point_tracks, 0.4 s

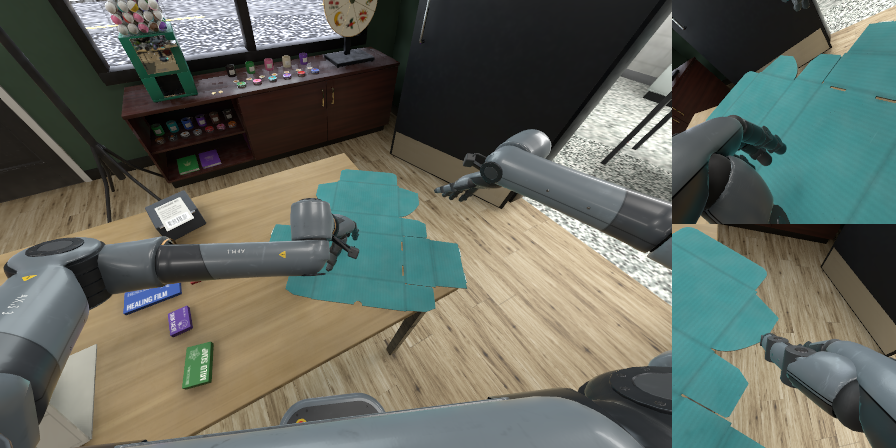R 329 -36 685, -22 84 50, 15 -48 87, 33, tips 71 87 86, 32 132 108, 6 140 114, -21 133 109. L 14 67 648, -4 68 73, -48 63 -61, 96, tips 17 13 122, 29 -106 123, 6 -107 124, -18 -107 121. Base. Head -6 50. Camera 622, 0 -64 -77
0: (476.6, 168.6, 0.625)
1: (457.3, 214.1, 0.662)
2: (452.1, 205.9, 0.708)
3: (0.071, 0.087, 0.086)
4: (0.032, 0.132, 0.108)
5: (0.006, 0.140, 0.114)
6: (-0.021, 0.133, 0.109)
10: (343.0, 216.2, 0.561)
11: (329.1, 264.8, 0.613)
12: (350.2, 234.0, 0.684)
13: (0.017, 0.013, 0.122)
14: (0.029, -0.106, 0.123)
15: (0.006, -0.107, 0.124)
16: (-0.018, -0.107, 0.121)
base: (0.000, 0.000, 0.000)
head: (-0.098, 0.880)

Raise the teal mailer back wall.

0: (491.9, 166.2, 0.652)
1: (456.0, 200.1, 0.673)
2: (453.0, 197.3, 0.720)
3: (0.070, 0.088, 0.086)
4: (0.032, 0.135, 0.105)
5: (0.006, 0.134, 0.118)
6: (-0.021, 0.137, 0.105)
10: (343.0, 217.3, 0.564)
11: (329.2, 265.5, 0.616)
12: (350.2, 234.8, 0.687)
14: (0.029, -0.105, 0.123)
